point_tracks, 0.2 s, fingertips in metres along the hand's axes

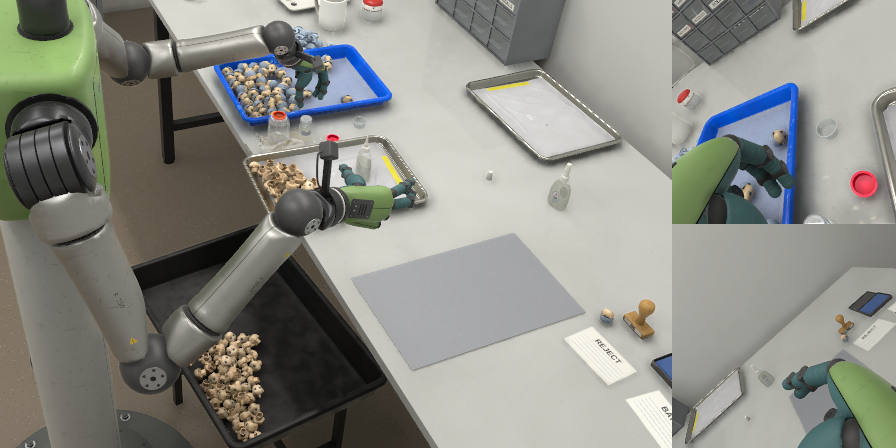R 70 -78 1477, 12 -39 91, 96 27 -1, 96, tips 15 -12 123, 24 105 124, 6 106 125, -10 40 67, -22 39 60. L -63 -303 2062, -9 75 66, -65 46 -61, 46, tips 15 -16 124, 23 -78 126, 6 -78 126, -10 -40 66, -21 -39 60. Camera 1233, 8 -75 -65
0: (370.2, 203.5, 1.368)
1: (343.4, 168.4, 1.477)
2: (408.2, 186.8, 1.477)
3 thumb: (0.015, -0.012, 0.123)
4 index: (0.024, 0.105, 0.124)
5 middle: (0.006, 0.106, 0.125)
6 ring: (-0.010, 0.040, 0.067)
7 little: (-0.022, 0.039, 0.060)
10: (312.2, 53.3, 1.983)
11: (299.3, 102.2, 2.042)
12: (317.8, 92.1, 2.082)
13 thumb: (0.015, -0.016, 0.124)
14 index: (0.023, -0.078, 0.126)
15 middle: (0.006, -0.078, 0.126)
16 ring: (-0.010, -0.040, 0.066)
17 little: (-0.021, -0.039, 0.060)

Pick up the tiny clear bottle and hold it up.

0: (370.2, 203.5, 1.368)
1: (343.5, 168.4, 1.478)
2: (408.2, 186.9, 1.477)
4 index: (0.023, 0.106, 0.124)
6 ring: (-0.010, 0.040, 0.066)
7 little: (-0.021, 0.039, 0.059)
10: (310.3, 52.7, 1.989)
11: (297.5, 101.5, 2.048)
12: (316.0, 91.4, 2.088)
15 middle: (0.006, -0.078, 0.125)
16 ring: (-0.010, -0.040, 0.065)
